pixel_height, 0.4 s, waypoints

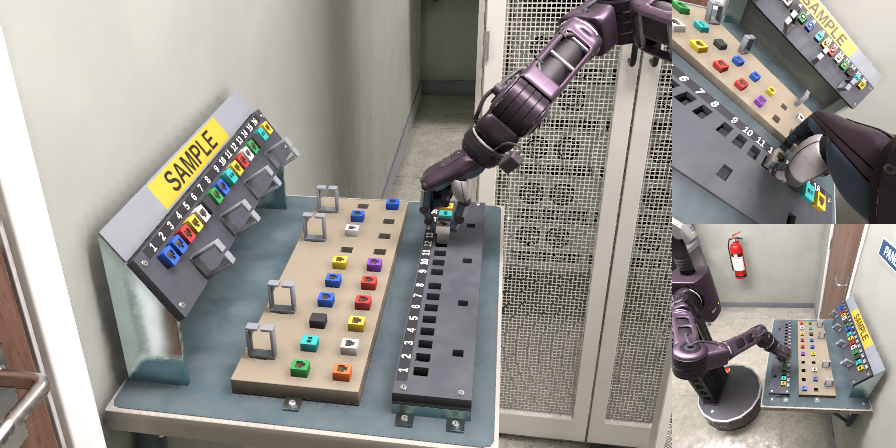R 132 538 989, 0 100 0, -98 0 20, 8, tips 13 25 104, 13 53 105, 6 37 53, -8 35 47, -18 35 43. Base. Camera 597, -2 47 88, 100 5 0

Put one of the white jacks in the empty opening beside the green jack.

R441225055499499499492t500510497i502491497m500500500r500499500l501499501 B500500499
